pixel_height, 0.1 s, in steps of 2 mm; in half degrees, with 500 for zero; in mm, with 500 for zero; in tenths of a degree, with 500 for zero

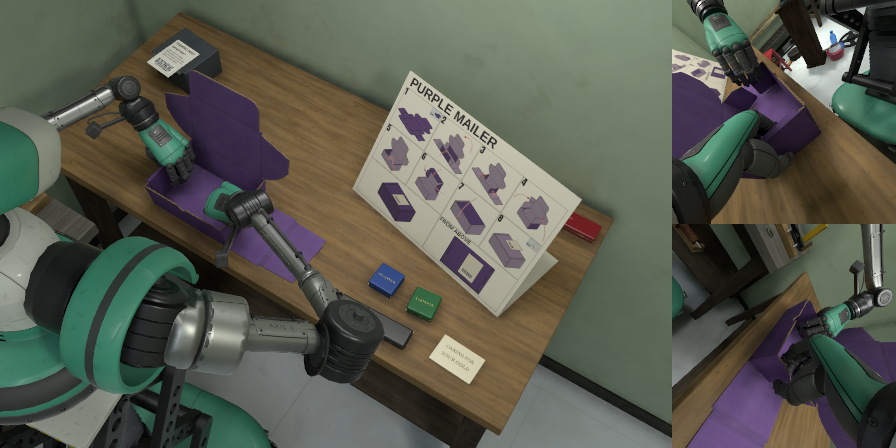R -208 1239 809, 21 92 32, -88 4 48, 17, tips 15 33 124, 21 64 125, 4 65 125, -12 66 122, -28 68 110. L -364 1277 948, 1 100 0, -75 0 66, 5, tips 16 -38 123, 21 -59 126, 4 -58 125, -12 -55 122, -27 -56 109. Base. Camera 2103, 0 84 54, 100 0 0

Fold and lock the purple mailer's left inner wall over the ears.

R235220432500500500495t501506499i500496499m500499500r500496500l500496500 L171177412500500500495t499493498i500507498m500501500r499502499l500499500 B500500500
